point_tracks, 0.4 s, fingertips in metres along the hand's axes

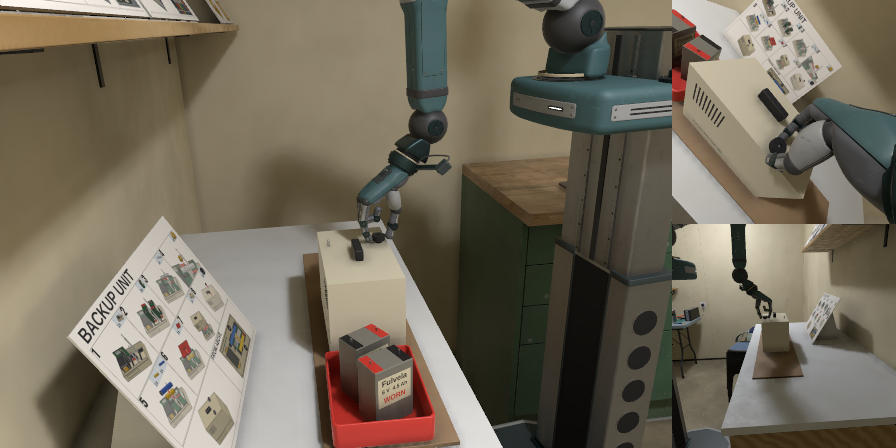R 86 20 1095, 5 93 37, -95 15 -26, 15, tips 17 26 125, 15 68 126, 7 45 70. Camera 587, -5 -94 -35
0: (376.6, 176.0, 1.051)
1: (385.7, 231.7, 1.100)
2: (369.4, 234.4, 1.090)
3 thumb: (0.017, 0.026, 0.125)
4 index: (0.015, 0.068, 0.126)
5 middle: (0.007, 0.045, 0.070)

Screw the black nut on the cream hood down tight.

0: (376.3, 175.8, 1.051)
1: (383.1, 231.9, 1.099)
2: (371.6, 233.9, 1.092)
3 thumb: (0.000, 0.034, 0.124)
4 index: (0.031, 0.060, 0.125)
5 middle: (0.007, 0.045, 0.069)
